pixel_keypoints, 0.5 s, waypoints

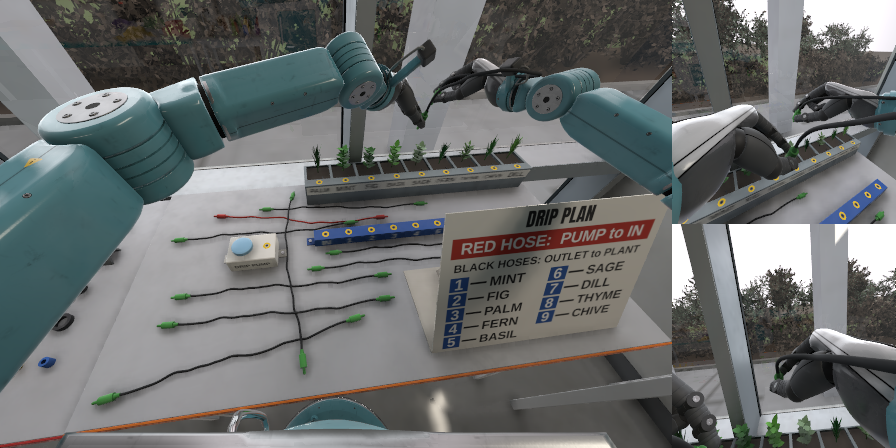R 231 -292 539, -72 5 69, 27 -90 35, 1, tips 15 36 125, 16 59 125, 7 45 63. L 170 -217 492, 71 41 57, 0 81 -58, 2, tips 14 -34 124, 16 -59 125, 7 -44 65. Base. Head 0 50. Camera 553, 0 -64 -77

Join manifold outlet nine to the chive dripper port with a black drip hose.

R665264501601308503602302498t502514495i502487495m500500500 L547273501583344504580338497t501495499i500505498m500500500 B516355486
